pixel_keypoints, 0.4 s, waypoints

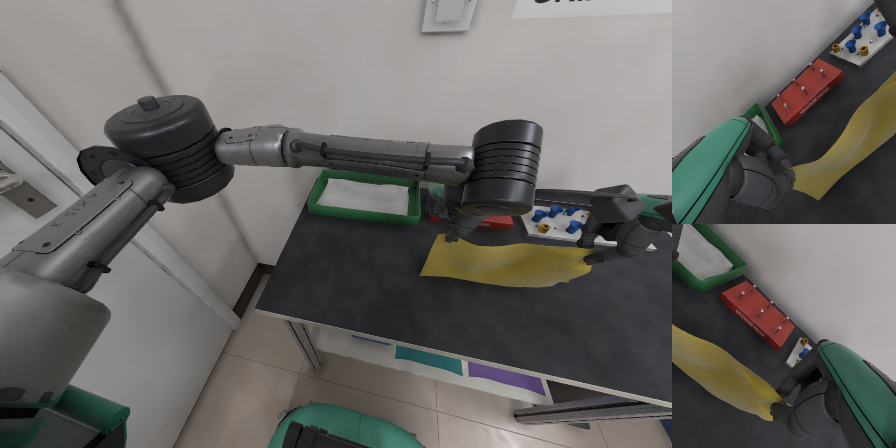R 401 42 360, 6 69 72, 10 -72 68, 0, tips 14 33 124, 18 45 124, 7 45 63, -10 43 56, -22 42 51. L 201 19 395, 5 68 73, -36 69 -63, 0, tips 16 -42 122, 16 -55 124, 6 -45 62, -10 -43 56, -22 -42 51. Base. Head 14 35. Camera 445, -5 -68 -73

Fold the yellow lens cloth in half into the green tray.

R827417448754524459745510461t503519494i503483491m500500500r500500499l501499500 L638401449610502461610490462t502488495i502513494m500501501r500500500l500500500 B500500500
